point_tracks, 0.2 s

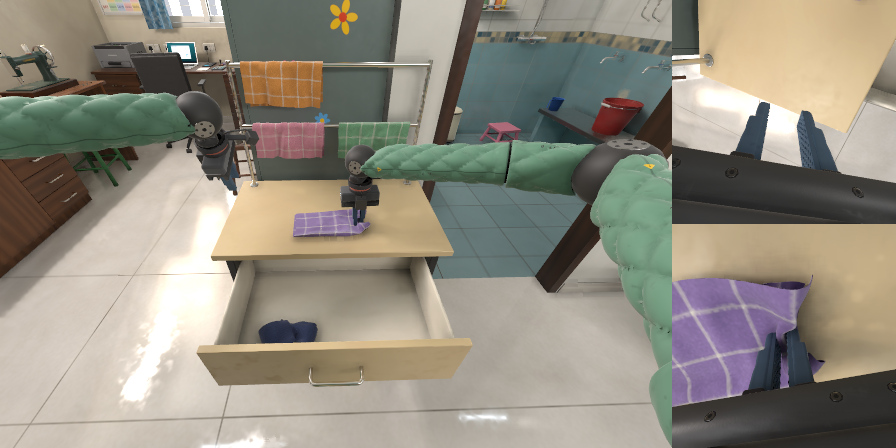R 71 -9 871, 1 77 64, 100 -5 4, 9. L -272 -115 719, -2 46 89, 3 89 -46, 30. Base. Head 0 39. Camera 1361, 0 -77 -64
0: (358.9, 188.1, 0.794)
1: (352.8, 220.3, 0.871)
2: (361.8, 219.8, 0.872)
10: (214.7, 147.0, 0.613)
11: (230.3, 187.1, 0.707)
12: (233.2, 171.6, 0.731)
base: (0.000, 0.000, 0.000)
head: (0.002, 0.680)

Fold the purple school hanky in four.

0: (358.5, 185.7, 0.790)
1: (352.6, 218.3, 0.866)
2: (360.6, 218.0, 0.867)
10: (214.6, 147.1, 0.613)
11: (230.3, 187.1, 0.708)
12: (233.1, 171.6, 0.731)
